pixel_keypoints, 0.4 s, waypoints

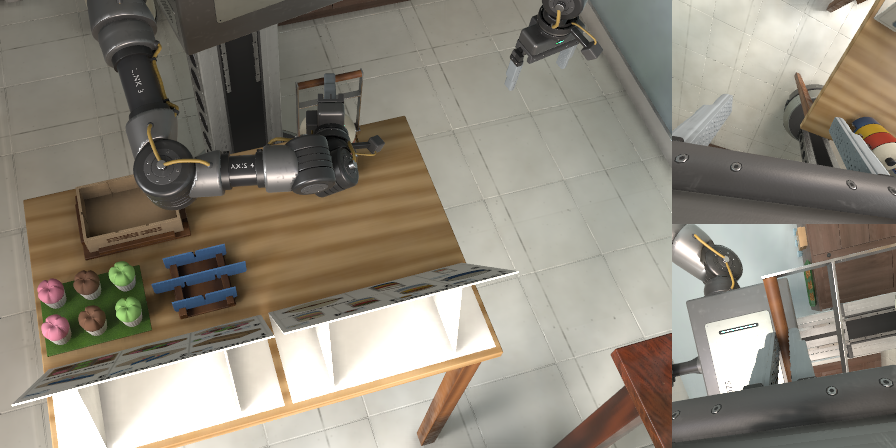R -12 -265 1478, -2 -85 53, -1 53 85, 13. L 382 -290 1487, -3 49 87, -89 39 -25, 110. Base. Camera 1475, 3 -49 -87

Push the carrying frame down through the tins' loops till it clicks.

R494370507493290510493301503 L715206500
